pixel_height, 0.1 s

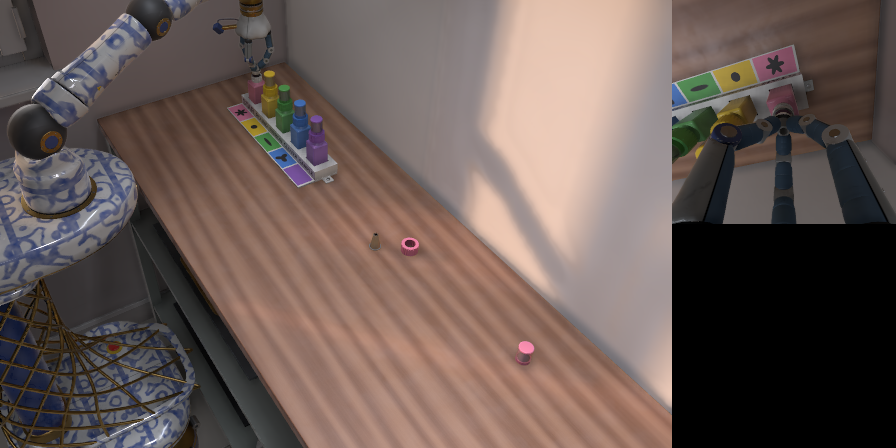R -211 968 1658, -1 100 0, 24 0 97, 9, tips 0 -13 146, 11 6 147, -11 6 147. Base. Camera 1110, 0 69 73, 100 -1 0

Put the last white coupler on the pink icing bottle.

R255066133500500500491t500512494i482491489m517490490 B500500500
